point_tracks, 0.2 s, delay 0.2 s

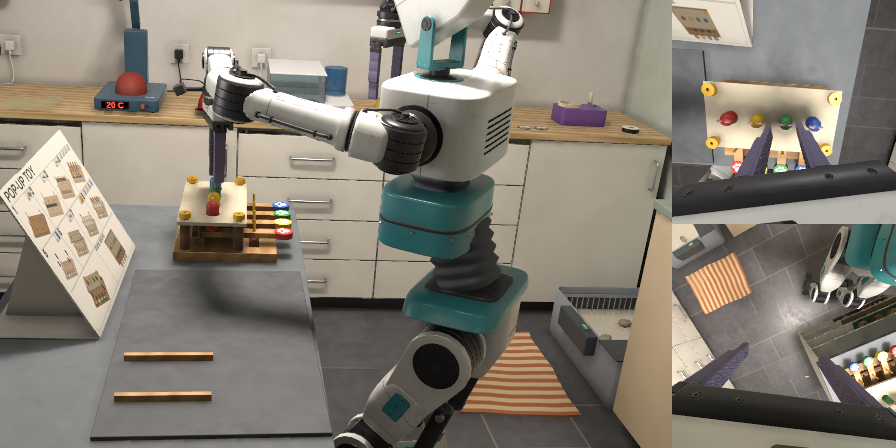R 126 -350 2073, -7 94 35, -46 28 -85, 128. L -275 -116 1826, -7 93 35, -32 -35 88, 44. Base. Camera 693, 7 -94 -35
0: (387.1, 43.1, 2.032)
1: (394.1, 85.8, 2.136)
2: (371.2, 93.5, 2.011)
10: (216.5, 121.8, 1.784)
11: (213.2, 168.7, 1.854)
12: (218.3, 176.9, 1.798)
base: (0.000, 0.000, 0.000)

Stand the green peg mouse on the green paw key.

0: (387.1, 43.1, 2.032)
1: (394.1, 85.8, 2.136)
2: (371.3, 93.5, 2.011)
10: (234.8, 96.6, 1.720)
11: (230.7, 146.2, 1.790)
12: (236.5, 153.8, 1.733)
